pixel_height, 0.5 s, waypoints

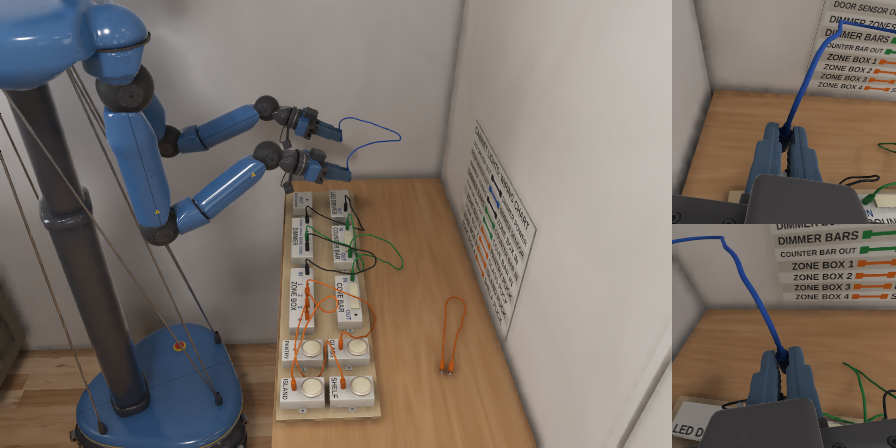R 28 801 1301, 88 40 26, 29 -3 -96, 10. L 7 798 1525, 93 35 -8, -9 3 -100, 10. Base. Camera 1059, 0 60 80, 100 -1 0

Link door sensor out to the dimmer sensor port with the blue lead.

R320204143496495510490 L317170143498504508490 B500500500
